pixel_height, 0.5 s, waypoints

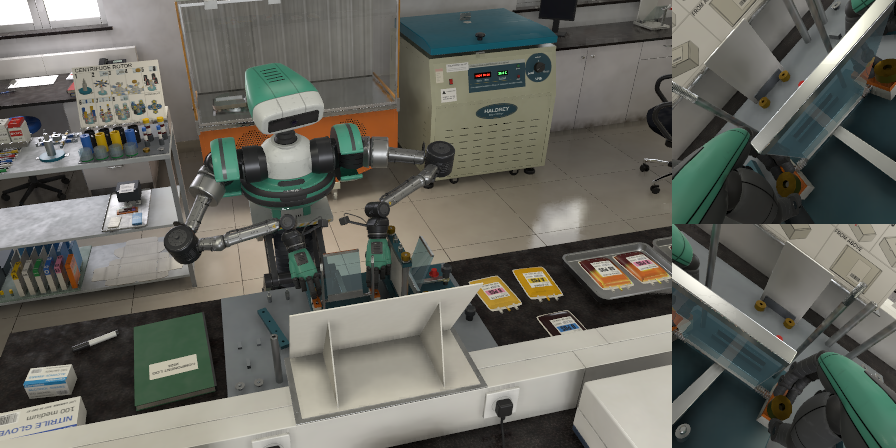R -113 1102 1408, 12 99 4, 29 0 -96, 21, tips 14 30 124, 24 66 125, 6 66 124, -10 40 61, -21 39 55. L 69 1101 1447, 1 100 10, 5 -10 99, 21, tips 16 -30 124, 24 -66 125, 6 -66 125, -9 -40 61, -21 -40 56. Base. Camera 1187, -2 52 85, 100 4 0

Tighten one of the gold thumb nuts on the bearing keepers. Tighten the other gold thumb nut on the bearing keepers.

R313289085500433500504t501498500i500502500m500503501r500500502l500500502 L372280086499432500505t499503500i500498500m500498500r500500502l500500501 B500500500
